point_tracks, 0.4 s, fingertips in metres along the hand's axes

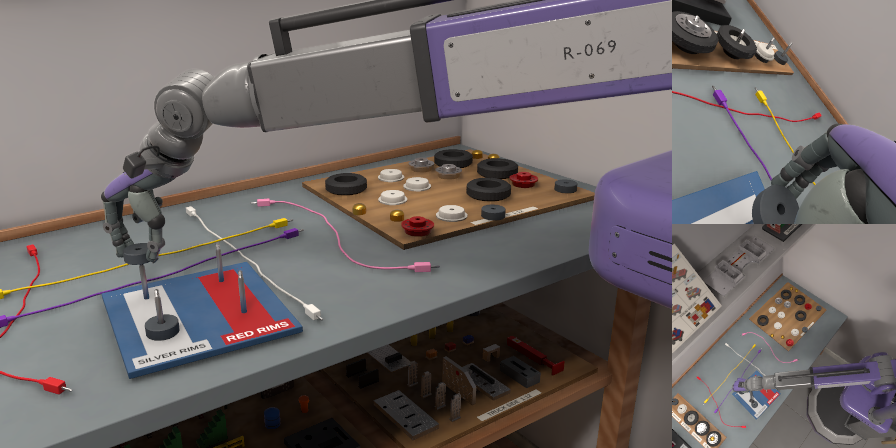R -267 34 909, 4 93 37, -87 -15 48, 34, tips 15 22 122, 23 71 123, 6 71 123, -8 29 64, -17 31 56. Base. Camera 447, -3 -93 -37
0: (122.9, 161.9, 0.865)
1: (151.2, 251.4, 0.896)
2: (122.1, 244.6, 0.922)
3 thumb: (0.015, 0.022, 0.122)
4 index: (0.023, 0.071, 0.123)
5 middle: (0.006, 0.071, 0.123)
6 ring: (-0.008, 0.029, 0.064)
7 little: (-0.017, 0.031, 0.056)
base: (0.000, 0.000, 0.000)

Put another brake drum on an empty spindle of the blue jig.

0: (126.7, 184.9, 0.876)
1: (150.5, 271.5, 0.911)
2: (129.4, 266.1, 0.930)
3 thumb: (0.016, 0.038, 0.118)
4 index: (0.022, 0.064, 0.122)
5 middle: (0.006, 0.062, 0.120)
6 ring: (-0.008, 0.029, 0.063)
7 little: (-0.016, 0.031, 0.057)
